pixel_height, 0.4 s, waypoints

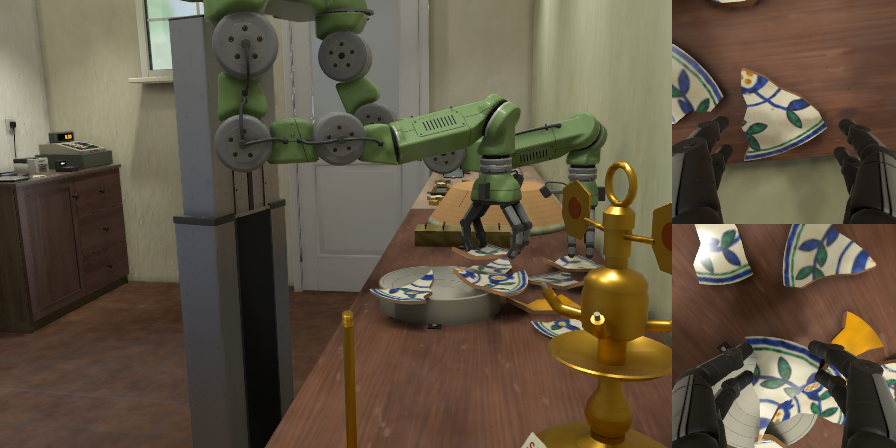R 308 293 1211, 2 100 1, 71 -1 -71, 61, tips 18 -41 147, 18 35 147, -18 43 147, -18 -45 146. L 545 339 1395, 0 100 0, 33 0 94, 123, tips 18 69 147, 18 -70 147, -18 -69 147, -18 69 147. Base. Camera 392, -1 19 98, 100 3 0

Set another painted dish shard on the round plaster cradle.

R496252087500500500485t500510499i499488498m499482498r499519498 L579251038500500500499t500500500i500500500m500501500r500499500 B500500500
